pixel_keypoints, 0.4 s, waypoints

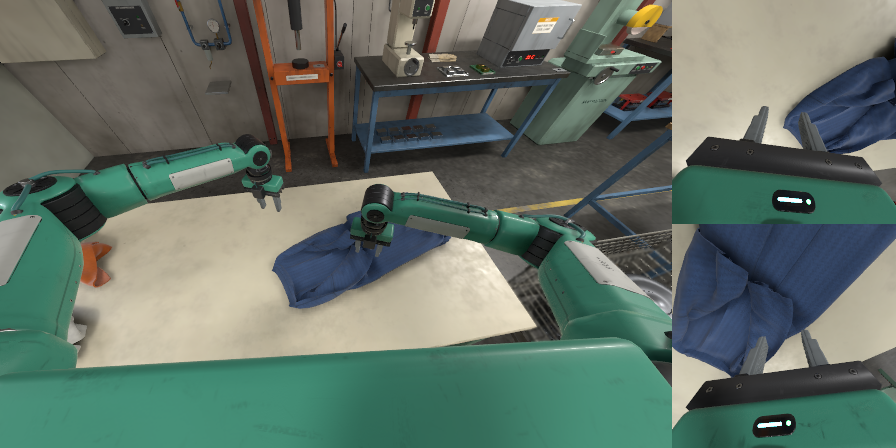R 98 80 692, 0 62 79, 97 19 -15, 50. L -218 -60 751, 0 62 78, 97 19 -15, 45. Base. Head -3 52. Camera 1539, 0 -62 -79

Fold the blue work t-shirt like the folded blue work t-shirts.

R532523521517547528537564508 L459425560470471543458458563 B500500500 E500500
